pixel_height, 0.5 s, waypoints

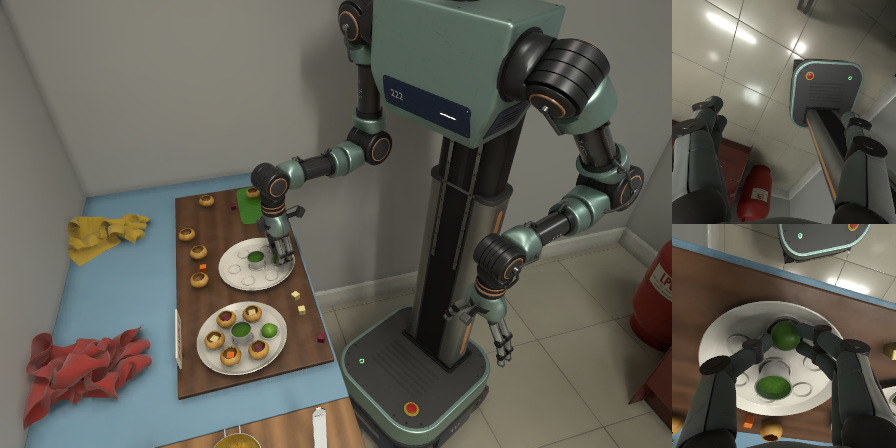R -158 823 888, 0 100 0, 55 0 -84, 24, tips 0 -20 146, 12 21 146, -12 21 146. L 300 816 618, 0 100 0, -64 0 77, 126, tips 0 75 145, 12 -74 147, -12 -74 147. Base. Camera 859, 0 63 78, 100 1 0

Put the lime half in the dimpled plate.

R277251047500500500509t500496500i500505500m500505500 L474335043 B500500500
